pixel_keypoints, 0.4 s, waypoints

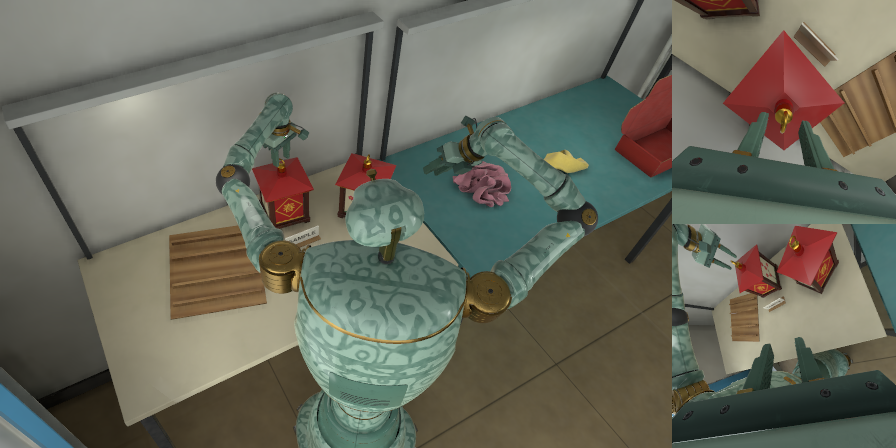R 263 -146 1406, -57 31 76, 81 3 59, 30. L -180 -215 1706, -4 65 76, -59 60 -54, 42. Base. Camera 1445, 3 -64 -77

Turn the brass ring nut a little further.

R629391500589417500602420500 L447351466443404468455388468
